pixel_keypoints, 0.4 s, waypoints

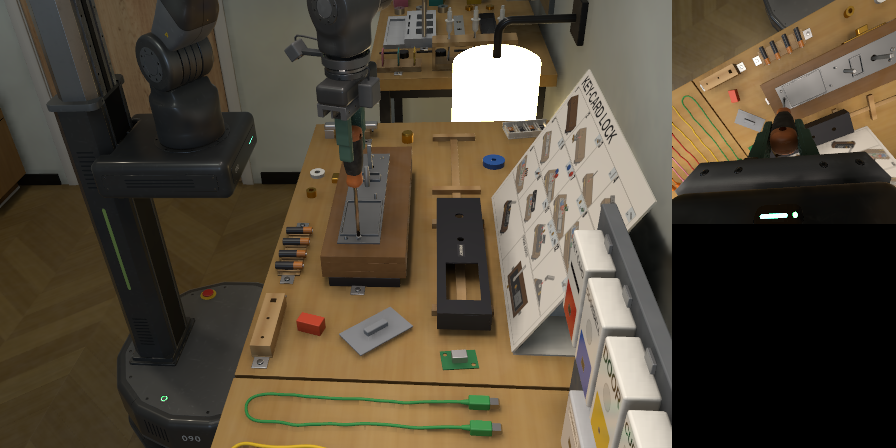R 25 -118 1023, 8 82 56, 45 -53 72, 31. Camera 721, -8 -82 -56

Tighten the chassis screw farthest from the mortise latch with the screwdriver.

R510266495516387496513369494
